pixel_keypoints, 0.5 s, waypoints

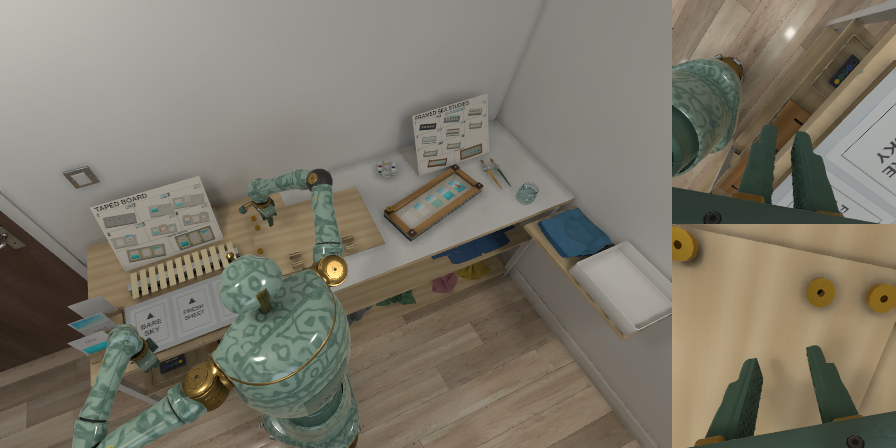R -297 -15 1614, 3 58 81, -69 -58 44, 36. L -592 448 1205, 1 58 82, -74 -54 39, 14. Base. Camera 1382, -1 -58 -82

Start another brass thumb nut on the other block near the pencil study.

R408473501419503502410493500 L302687500316698500321709500 B500500500
